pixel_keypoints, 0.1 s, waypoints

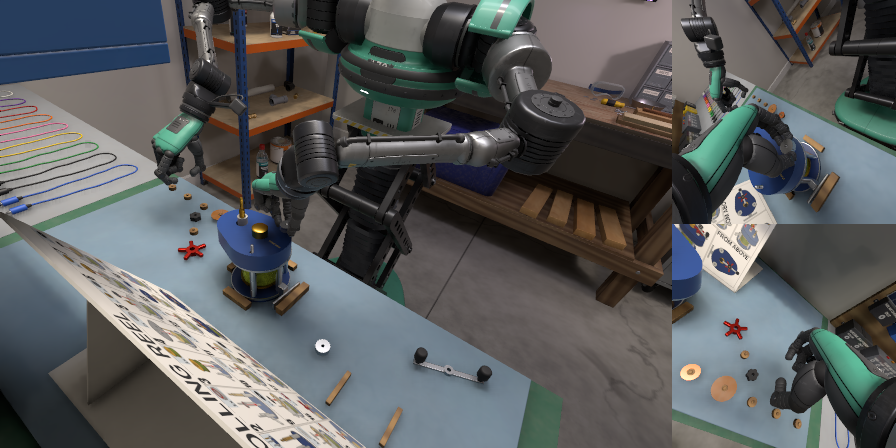R -329 -93 737, -13 79 60, -56 44 -70, 18, tips 17 24 106, 17 70 108, 7 43 74, -10 41 66, -21 39 59. L -87 0 606, -14 77 62, 47 60 -64, 16, tips 17 -31 124, 24 -62 125, 5 -61 125, -10 -40 61, -21 -39 55. Base. Camera 525, 12 -79 -60

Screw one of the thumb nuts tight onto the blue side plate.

R340355500355431497343438503t500500500m500500499r500500500l500500499 L454410499451504505451493493t497495498i499505499m500501499r500500498l500500499 B500500500
